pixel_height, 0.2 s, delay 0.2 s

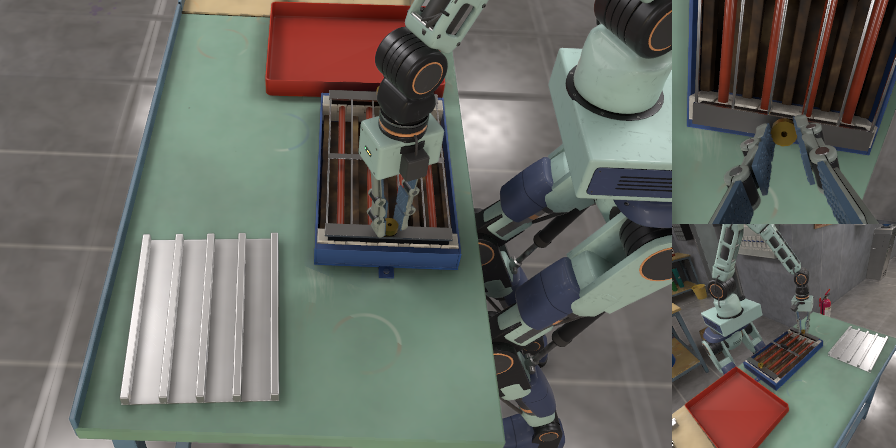R 115 862 773, 0 100 0, 91 0 41, 24. Base. Camera 941, 3 75 66, 100 -4 0

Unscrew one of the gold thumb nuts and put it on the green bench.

R389218078500389501491 B500500500
